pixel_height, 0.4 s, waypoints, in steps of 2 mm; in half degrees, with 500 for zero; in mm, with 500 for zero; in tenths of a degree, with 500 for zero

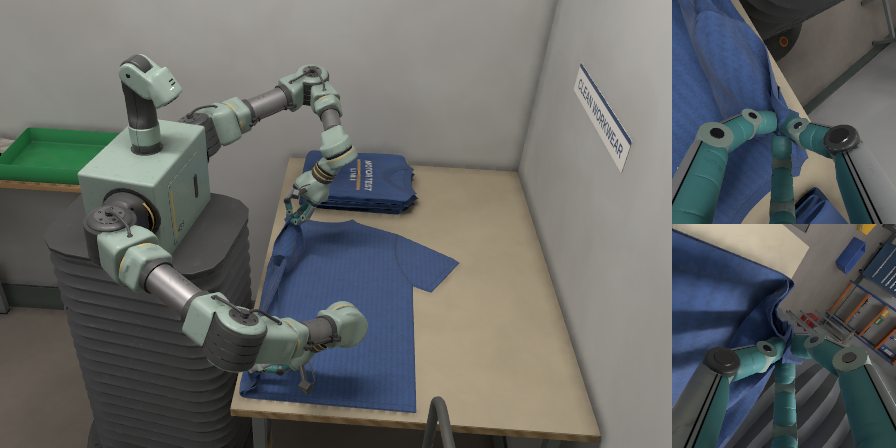R -135 1083 975, -80 60 5, -60 -80 4, 4, tips 0 -6 146, 9 7 147, -10 7 146. L -79 1014 1442, -49 87 3, -87 -49 6, 4, tips 0 4 147, 10 -8 147, -10 -8 147. Base. Camera 1936, 2 58 81, 100 -4 0

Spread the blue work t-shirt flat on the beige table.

R258366424500500501526t500525482i469480473m531481473 L306225446500500506528t500473482i468521473m531521473 B500499500
